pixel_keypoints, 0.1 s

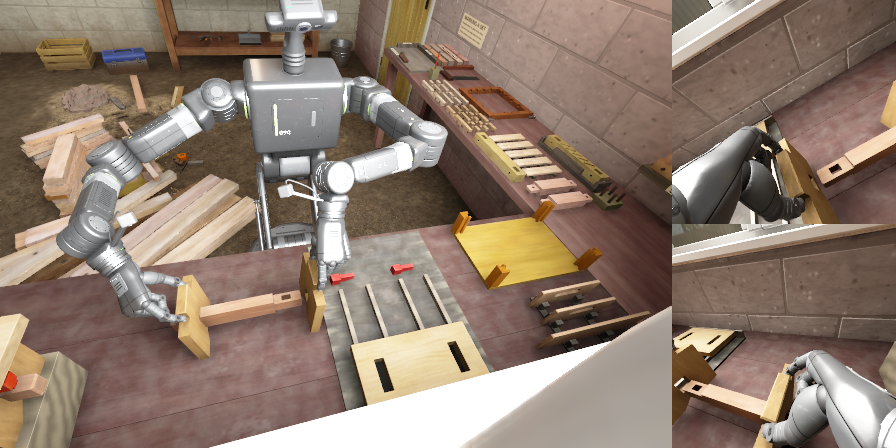R -336 170 685, 59 41 69, 25 73 -64, 44, tips 17 5 124, 17 84 125, 7 45 63, -10 43 56, -22 42 51. L -45 111 734, -26 69 68, -24 -72 65, 44, tips 16 -7 125, 14 -86 125, 6 -45 63, -10 -43 56, -22 -41 51. Base. Camera 792, 8 -68 -73

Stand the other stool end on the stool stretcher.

R288596511347604504346633519t494528497i501474496m500500500r500500500l501500500 L489525509476563502479588515t501471496i503528496m500500500r500500500l500500500 B500500500
